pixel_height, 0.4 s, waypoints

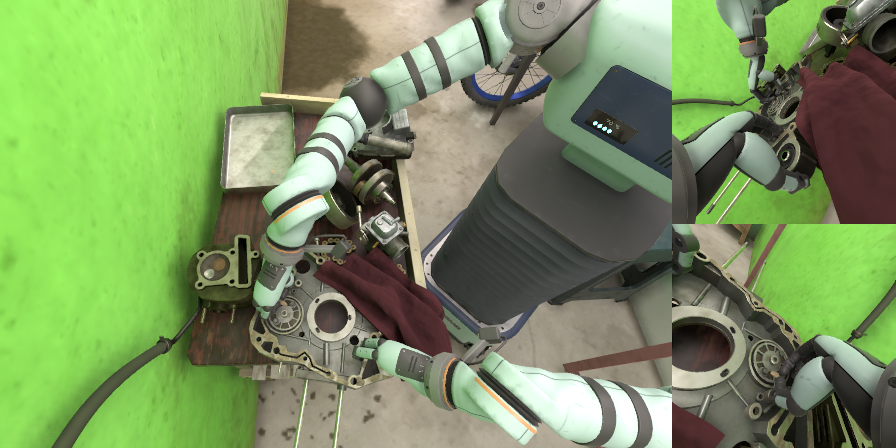R -89 583 166, 2 100 2, -55 3 -83, 0, tips 15 30 91, 16 47 92, 5 37 61. L 82 577 72, -16 99 6, 92 17 -35, 52, tips 13 -7 104, 18 -72 105, 3 -72 105. Camera 627, 1 88 48, 100 -1 0

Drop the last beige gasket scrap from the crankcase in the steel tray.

R280302042500500500500t500500500i500501500m500500501 L381358051500500500485t503477497i500512499m500507499
